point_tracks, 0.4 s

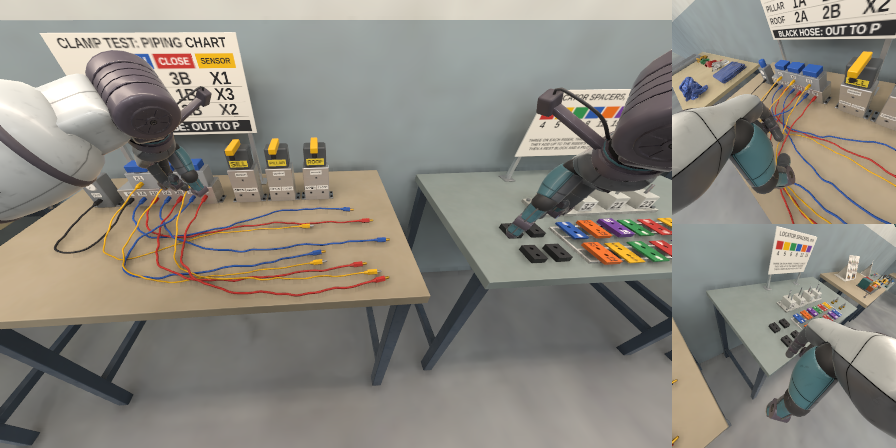R 363 -9 437, -18 66 73, 83 -30 47, 60, tips 22 3 153, 21 113 154, 9 54 92. L -337 -73 547, 15 65 74, 89 23 -39, 13, tips 24 -35 133, 26 -81 135, 9 -54 93. Base. Head -4 40. Camera 532, 0 -77 -64
0: (593.0, 163.9, 0.349)
1: (520.2, 225.0, 0.418)
2: (538.9, 212.4, 0.456)
3: (0.022, 0.003, 0.153)
4: (0.021, 0.113, 0.154)
5: (0.009, 0.054, 0.092)
10: (153.1, 145.6, 0.458)
11: (195.2, 193.0, 0.541)
12: (186.1, 190.5, 0.553)
13: (0.024, -0.035, 0.133)
14: (0.026, -0.081, 0.135)
15: (0.009, -0.054, 0.093)
base: (0.000, 0.000, 0.000)
head: (-0.070, 0.699)

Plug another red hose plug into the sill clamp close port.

0: (592.3, 163.8, 0.348)
1: (519.6, 225.0, 0.417)
2: (538.5, 212.3, 0.455)
3: (0.021, 0.003, 0.153)
10: (152.2, 145.8, 0.458)
11: (194.5, 193.2, 0.540)
12: (185.4, 190.7, 0.553)
13: (0.024, -0.034, 0.133)
14: (0.026, -0.082, 0.135)
base: (-0.001, -0.034, 0.000)
